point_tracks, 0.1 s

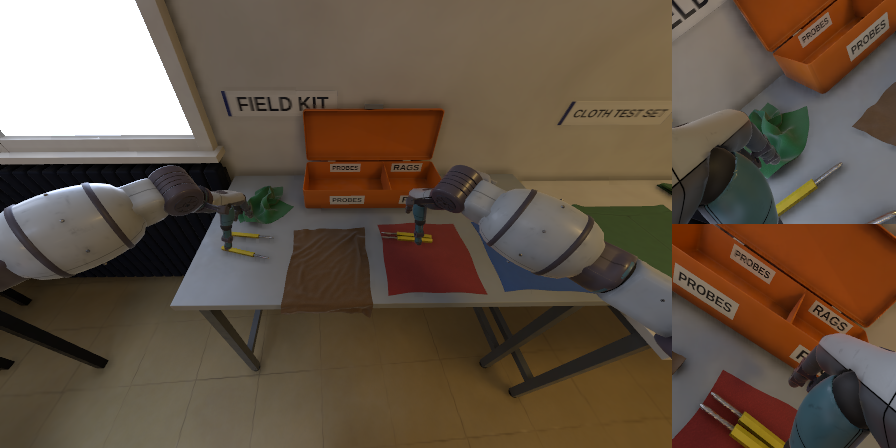R 252 -3 786, 0 71 70, 0 -70 71, 83, tips 22 -14 152, 22 126 154, 9 54 93. L -301 11 756, 0 71 70, -21 68 -70, 82, tips 21 13 152, 22 -124 155, 8 -54 93. Base. Head 0 45. Camera 1446, 0 -71 -71
0: (421.6, 192.6, 0.702)
1: (416.1, 233.8, 0.749)
2: (408.8, 211.4, 0.823)
3: (0.022, -0.014, 0.152)
4: (0.022, 0.126, 0.154)
5: (0.009, 0.054, 0.093)
10: (227.0, 196.0, 0.672)
11: (230.5, 238.3, 0.720)
12: (246.5, 215.5, 0.792)
13: (0.021, 0.013, 0.152)
14: (0.022, -0.124, 0.155)
15: (0.008, -0.054, 0.093)
base: (0.000, 0.000, 0.000)
head: (0.001, 0.786)

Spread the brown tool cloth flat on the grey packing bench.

0: (421.4, 193.6, 0.703)
1: (415.6, 234.0, 0.753)
2: (408.9, 212.3, 0.823)
3: (0.022, -0.010, 0.153)
4: (0.022, 0.124, 0.154)
5: (0.008, 0.054, 0.093)
10: (227.0, 197.4, 0.674)
11: (231.0, 238.9, 0.724)
12: (246.0, 217.1, 0.792)
13: (0.021, 0.010, 0.153)
14: (0.021, -0.126, 0.154)
